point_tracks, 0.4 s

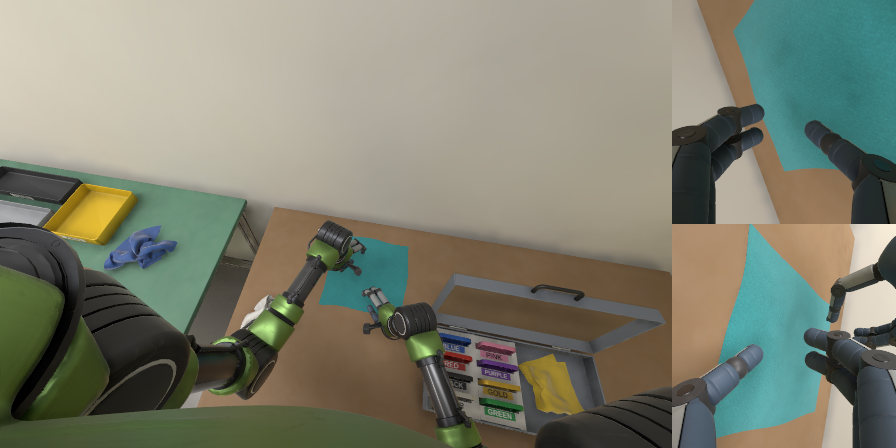R 104 238 843, -38 -22 90, -16 -94 -29, 36, tips 0 -27 145, 12 26 147, -12 26 147. L 65 108 928, 48 7 88, -55 80 24, 36, tips 0 27 146, 12 -25 147, -12 -26 147. Base. Camera 1775, 0 -53 -85
0: (390.8, 321.2, 0.735)
1: (369.7, 307.9, 0.851)
2: (367.5, 292.4, 0.835)
3: (0.000, -0.027, 0.145)
4: (0.012, 0.026, 0.147)
5: (-0.012, 0.026, 0.147)
10: (337.4, 256.1, 0.823)
11: (349.5, 261.0, 0.935)
12: (358.7, 248.4, 0.921)
13: (0.000, 0.027, 0.146)
14: (0.012, -0.025, 0.147)
15: (-0.012, -0.026, 0.147)
base: (0.000, 0.000, 0.000)

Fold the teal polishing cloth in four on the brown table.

0: (386.1, 320.7, 0.734)
1: (367.5, 307.8, 0.852)
2: (369.6, 291.1, 0.841)
10: (344.0, 253.5, 0.826)
11: (354.0, 258.7, 0.939)
12: (359.9, 243.9, 0.932)
14: (0.012, -0.026, 0.147)
15: (-0.012, -0.025, 0.147)
